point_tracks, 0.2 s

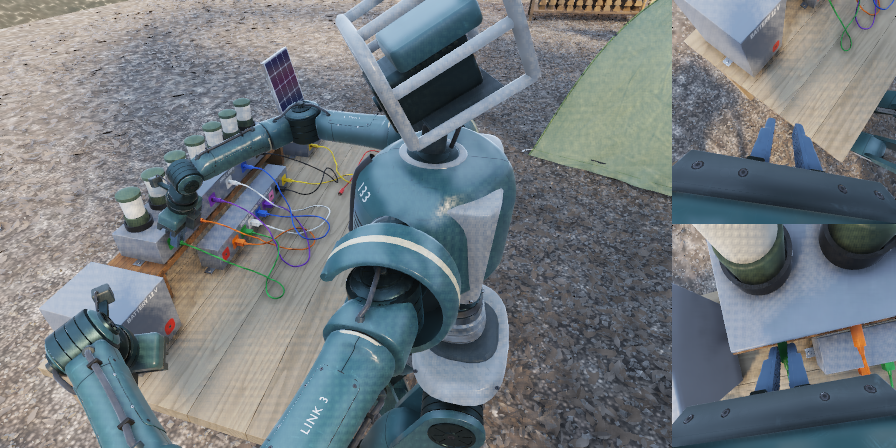R -393 38 1081, -32 67 67, 32 -59 74, 12. L -302 227 700, -3 42 91, 99 -11 8, 25. Base. Camera 813, -5 -79 -61
0: (180.5, 204.5, 1.001)
1: (172.9, 242.4, 1.070)
2: (180.4, 234.6, 1.093)
10: (115.1, 352.9, 0.591)
11: (161.5, 362.3, 0.702)
12: (132.7, 366.1, 0.698)
base: (0.000, 0.000, 0.000)

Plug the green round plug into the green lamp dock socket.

0: (181.0, 204.7, 1.000)
1: (174.8, 241.2, 1.073)
2: (179.6, 236.3, 1.088)
10: (115.1, 352.9, 0.591)
11: (161.5, 362.3, 0.701)
12: (132.7, 366.1, 0.698)
